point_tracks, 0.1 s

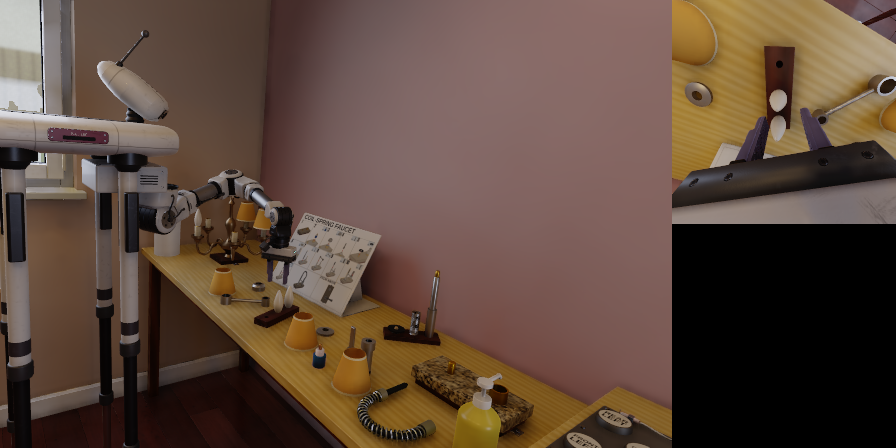R -204 193 1538, -8 98 19, -96 -13 26, 45. Base. Camera 637, 9 -98 -19
0: (278.5, 245.0, 1.515)
1: (285.3, 279.8, 1.529)
2: (267.9, 276.8, 1.546)
base: (0.000, 0.000, 0.000)

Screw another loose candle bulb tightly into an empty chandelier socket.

0: (280.3, 247.5, 1.506)
1: (287.3, 282.4, 1.523)
2: (269.4, 279.6, 1.536)
